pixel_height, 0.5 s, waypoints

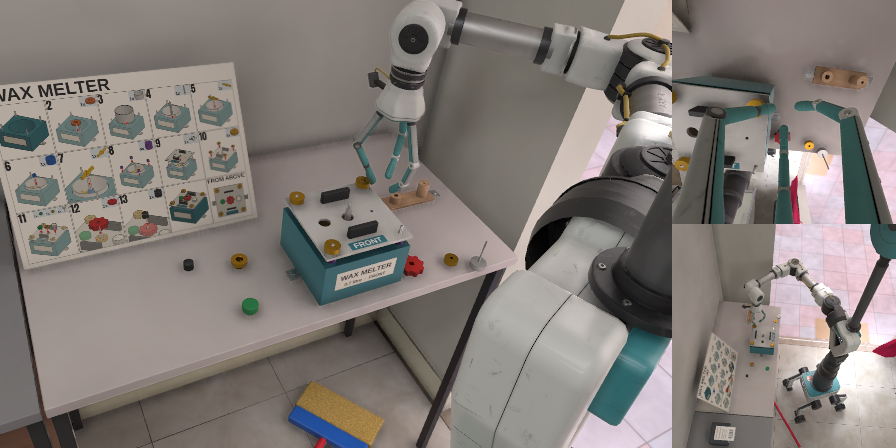R 173 629 902, 0 100 0, 100 0 9, 35, tips 0 -21 198, 22 13 200, -22 13 199. Base. Camera 753, 8 64 77, 99 -13 0

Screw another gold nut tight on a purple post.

R369183125500499500503t500495502i500500500m500500501 B500500500
